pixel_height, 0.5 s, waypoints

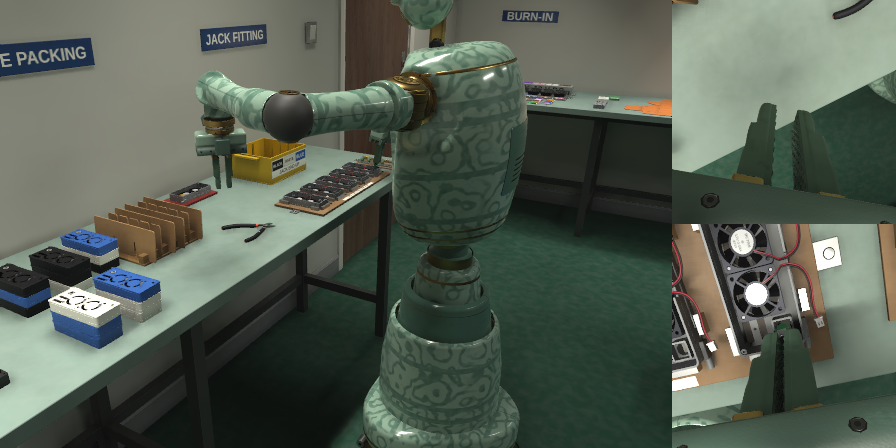R 148 545 1902, -16 98 12, 50 -2 86, 3. L -260 415 1243, -1 100 0, 96 1 29, 13. Base. Camera 607, 0 38 92, 100 0 0

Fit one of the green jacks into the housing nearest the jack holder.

R376161051500500500497 L223181194 B500500500
